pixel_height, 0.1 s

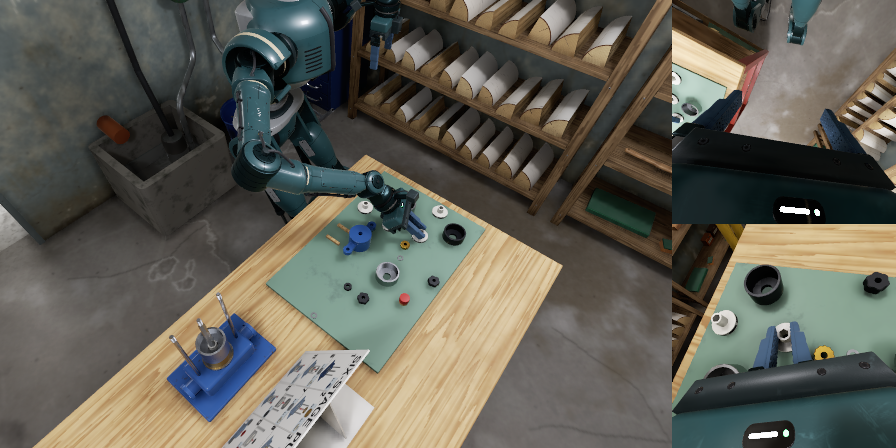R 249 900 669, 72 67 -18, -24 0 -97, 18. L 148 665 1136, 0 100 0, 41 0 91, 110. Base. Camera 937, 2 79 61, 100 -2 0

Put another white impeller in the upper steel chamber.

R419230038500500500497
